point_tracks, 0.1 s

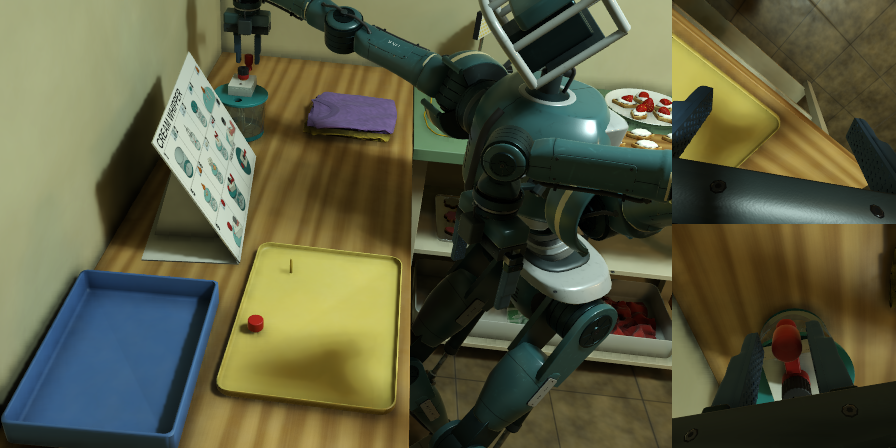R -225 -424 1852, -6 82 57, 100 9 -3, 36. L 214 77 1081, -7 82 57, 40 55 -74, 110. Base. Camera 1758, 7 -82 -57
0: (246.3, 10.8, 1.783)
1: (236.1, 56.3, 1.853)
2: (257.8, 58.0, 1.851)
10: (493.9, 207.8, 1.012)
11: (503.2, 301.9, 1.033)
12: (456.0, 249.4, 1.129)
base: (0.000, 0.000, 0.000)

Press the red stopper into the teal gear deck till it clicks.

0: (244.5, 6.8, 1.763)
1: (234.1, 52.8, 1.832)
2: (256.1, 54.6, 1.831)
10: (494.1, 207.7, 1.012)
11: (503.3, 301.8, 1.033)
12: (456.1, 249.3, 1.129)
